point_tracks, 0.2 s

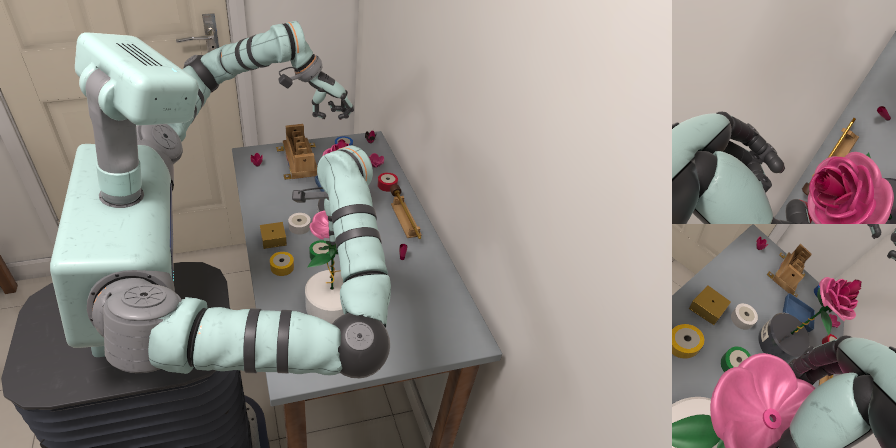R -5 2 1065, -5 82 57, 1 -57 82, 74, tips 13 -8 104, 18 79 105, 4 77 105. L -9 -243 1243, -2 75 66, -100 -4 1, 16, tips 14 -20 90, 14 -59 91, 5 -37 62. Base. Camera 1754, 1 -75 -67
0: (335.2, 171.3, 0.997)
1: (332.0, 238.0, 1.027)
2: (332.7, 211.0, 1.104)
3: (0.013, -0.008, 0.104)
4: (0.018, 0.079, 0.105)
5: (0.004, 0.077, 0.105)
10: (331.7, 69.9, 1.164)
11: (323.3, 118.1, 1.243)
12: (338.7, 118.7, 1.243)
13: (0.014, -0.020, 0.090)
14: (0.014, -0.059, 0.091)
15: (0.005, -0.037, 0.062)
base: (0.000, 0.000, 0.000)

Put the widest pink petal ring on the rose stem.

0: (334.6, 177.1, 1.006)
1: (330.9, 241.2, 1.040)
2: (331.5, 218.8, 1.105)
3: (0.013, -0.004, 0.105)
4: (0.017, 0.075, 0.105)
10: (331.7, 69.9, 1.163)
11: (323.2, 118.1, 1.243)
12: (338.7, 118.6, 1.243)
